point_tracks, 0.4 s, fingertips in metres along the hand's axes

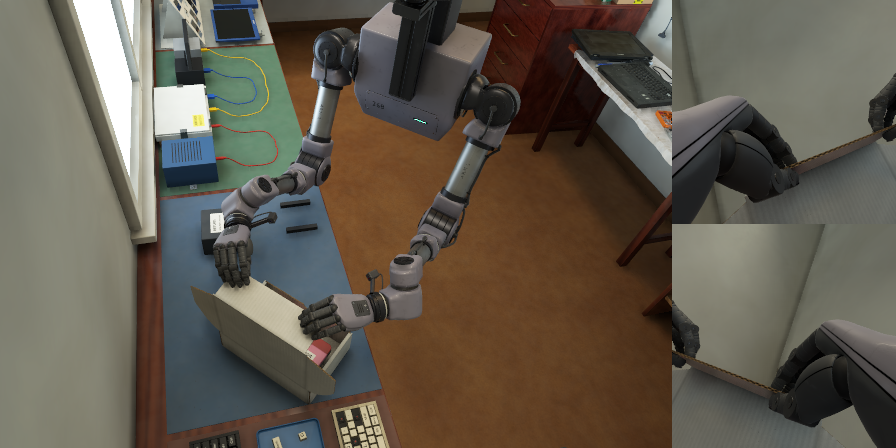R -204 126 1134, 17 97 -17, -11 -15 -98, 1, tips 15 38 124, 21 53 124, 5 54 126, -11 54 123, -29 51 109. L -63 203 1080, -89 40 23, 37 30 88, 1, tips 15 -38 124, 21 -54 125, 5 -55 125, -11 -55 123, -29 -51 110. Base. Camera 1989, 7 -66 -75
0: (236.3, 227.0, 1.154)
1: (245.2, 279.3, 1.144)
2: (242.6, 278.9, 1.123)
3 thumb: (0.015, 0.038, 0.124)
4 index: (0.021, 0.053, 0.124)
5 middle: (0.005, 0.054, 0.126)
6 ring: (-0.011, 0.054, 0.123)
7 little: (-0.029, 0.051, 0.109)
10: (355.9, 297.9, 1.052)
11: (307.5, 319.1, 1.089)
12: (303.3, 317.8, 1.071)
13 thumb: (0.015, -0.038, 0.124)
14 index: (0.021, -0.054, 0.125)
15 middle: (0.005, -0.055, 0.125)
16 ring: (-0.011, -0.055, 0.123)
17 little: (-0.029, -0.051, 0.110)
base: (0.000, 0.000, 0.000)

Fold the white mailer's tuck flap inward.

0: (238.4, 232.0, 1.176)
1: (248.5, 283.1, 1.174)
2: (245.3, 283.3, 1.150)
3 thumb: (0.015, 0.036, 0.124)
4 index: (0.021, 0.057, 0.124)
5 middle: (0.005, 0.057, 0.125)
6 ring: (-0.012, 0.056, 0.123)
7 little: (-0.030, 0.055, 0.110)
10: (357.1, 302.5, 1.073)
11: (311.0, 322.8, 1.117)
12: (306.2, 321.9, 1.096)
13 thumb: (0.015, -0.036, 0.124)
14 index: (0.021, -0.057, 0.125)
15 middle: (0.005, -0.057, 0.125)
16 ring: (-0.012, -0.056, 0.123)
17 little: (-0.029, -0.055, 0.110)
